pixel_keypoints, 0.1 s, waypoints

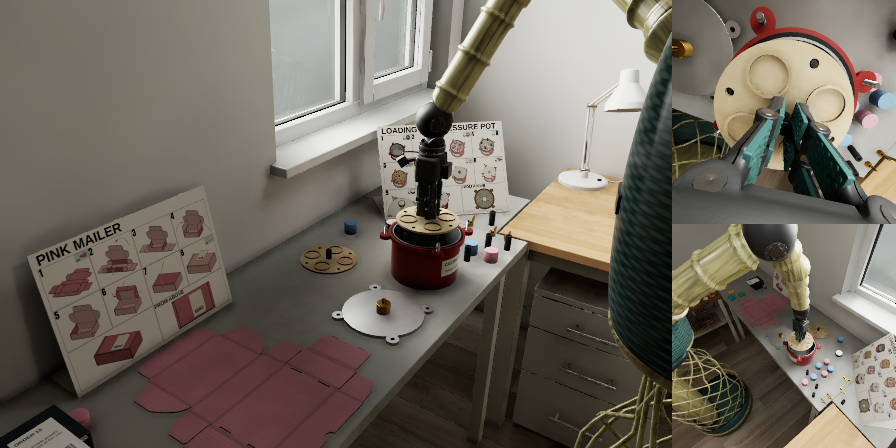R 233 -37 1489, 1 90 44, 48 -39 79, 11. Base. Camera 810, 0 -90 -44

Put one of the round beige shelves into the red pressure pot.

R593409504589478506592473502 B500500500
